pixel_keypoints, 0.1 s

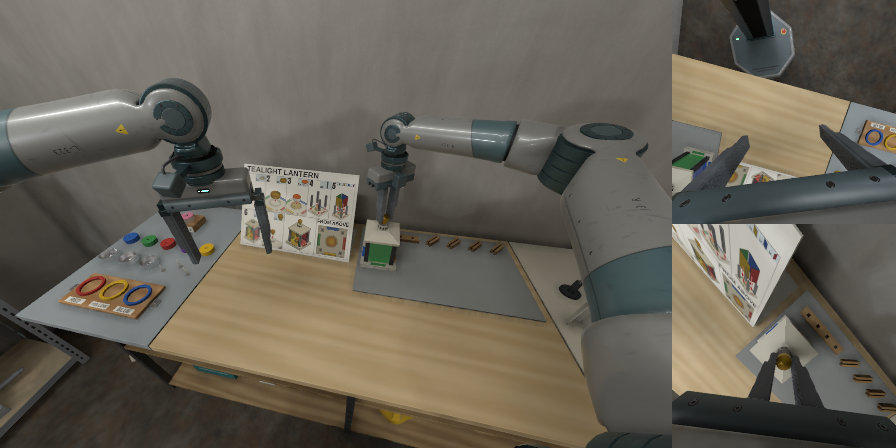R 151 -24 720, 0 79 62, 88 -30 37, 26. L -208 54 467, 0 79 62, -98 13 -17, 128. Base. Camera 614, 0 -79 -62

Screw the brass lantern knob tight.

R553437503544488516550489489 L377463501 B500500500
